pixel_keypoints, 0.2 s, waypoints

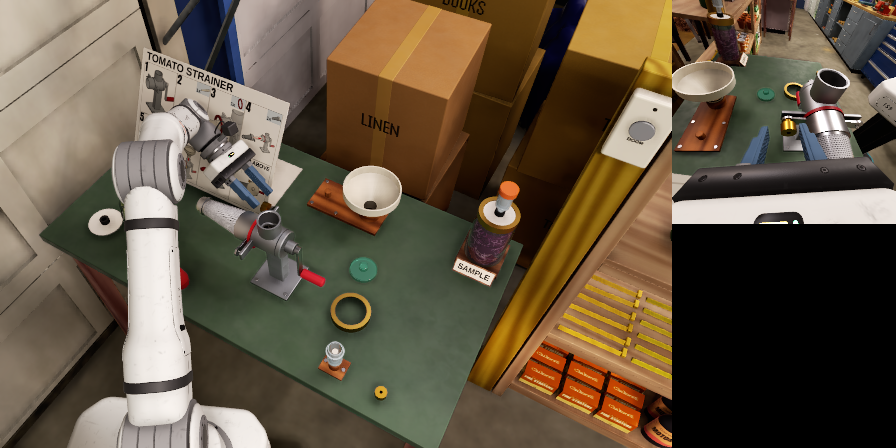R -167 -62 1211, 67 73 15, -46 57 -68, 42. Camera 1111, 2 -59 -81

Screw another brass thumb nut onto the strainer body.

R397373469439428482425451482
